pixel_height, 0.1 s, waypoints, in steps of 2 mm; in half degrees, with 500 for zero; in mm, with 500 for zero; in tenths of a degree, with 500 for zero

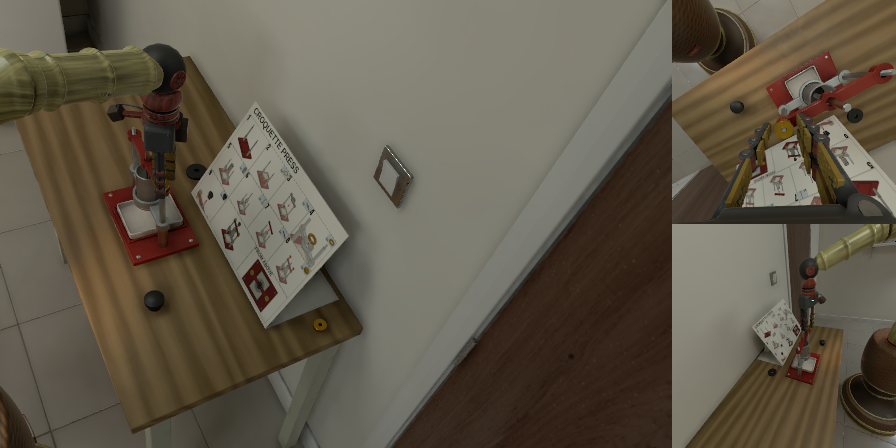R -166 933 841, -1 100 0, -6 0 100, 41. Base. Camera 1944, 16 75 64, 98 -20 0

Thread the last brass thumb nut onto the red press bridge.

R161177509 B500500500
